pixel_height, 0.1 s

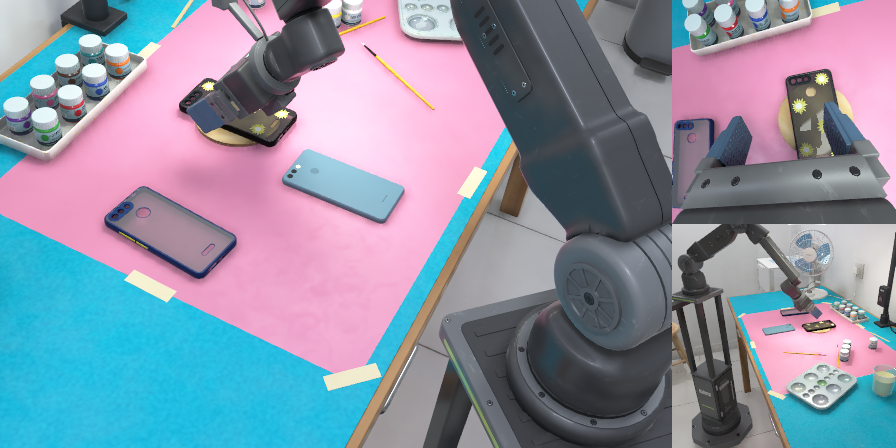R -97 696 850, -60 73 33, 47 -1 88, 89. Camera 768, 5 74 67, 100 -7 0

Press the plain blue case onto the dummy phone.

R210120074498502497500
